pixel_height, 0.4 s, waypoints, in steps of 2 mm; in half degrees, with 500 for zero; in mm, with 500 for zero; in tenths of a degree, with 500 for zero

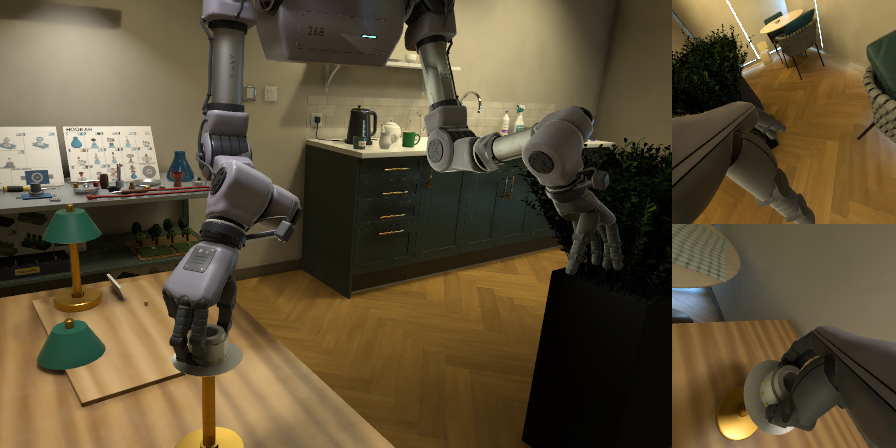R -152 358 626, 1 100 0, -35 1 -94, 43, tips 14 16 125, 23 74 125, 5 75 125, -12 43 56, -28 40 50. L 463 287 843, 5 98 -18, -86 -5 -51, 96, tips 15 12 123, 26 -105 124, 5 -106 125, -16 -106 122, -40 -102 103. Base. Camera 1303, 1 27 96, 100 -5 0

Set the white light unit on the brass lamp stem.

R207348471500600501485t502523496i499491499m500489497r500500500l500499500 L592264508 B500500500
